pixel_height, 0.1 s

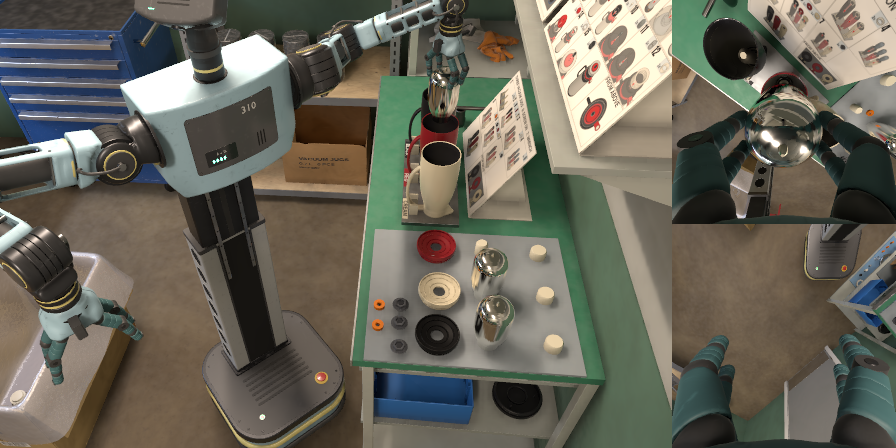R -424 788 495, 0 100 0, 81 0 58, 112, tips 19 -66 131, 19 66 131, -19 66 131, -19 -66 131. L 270 887 1408, 0 100 0, 56 0 -83, 69, tips 19 42 130, 19 -43 131, -19 -44 131, -19 41 131. Base. Camera 1284, -3 72 69, 100 4 0

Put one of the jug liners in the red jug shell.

R093346496500500500500 L444078389500500499485t499472495i502543489m502543489r502460490 B500500500
